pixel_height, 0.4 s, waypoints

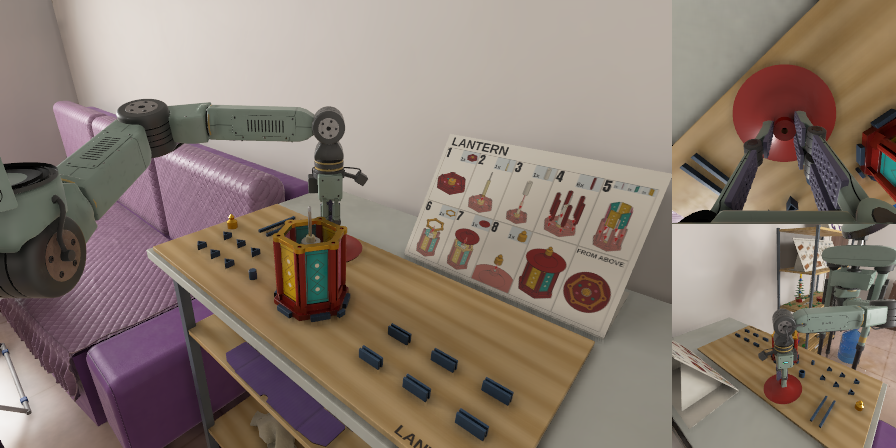R -15 420 845, 0 100 0, 9 0 -100, 26. Base. Camera 480, 0 43 90, 100 0 0

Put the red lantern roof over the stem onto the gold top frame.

R325180194500500501491
